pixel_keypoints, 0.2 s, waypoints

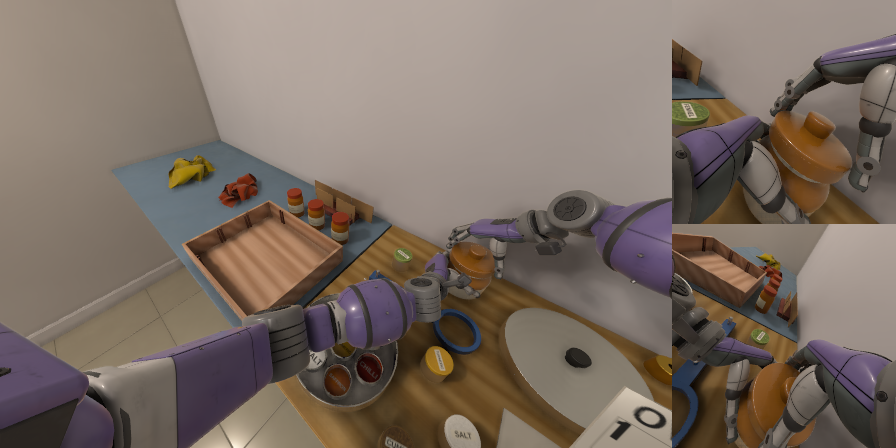R 341 85 558, 0 77 64, -57 -52 63, 96, tips 15 -15 122, 21 107 124, 4 109 124, -12 110 120. L 340 135 601, 86 32 39, 10 65 -75, 96, tips 15 13 122, 21 -111 121, 5 -109 125, -12 -106 122. Base. Head 20 40. Camera 1329, 0 -77 -64

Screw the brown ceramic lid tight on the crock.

R656493501656571505615530497t500505502i501500500m500494501r500495501 L594557501636600504615551495t499468502i499533506m501525502r501511502 B500500500
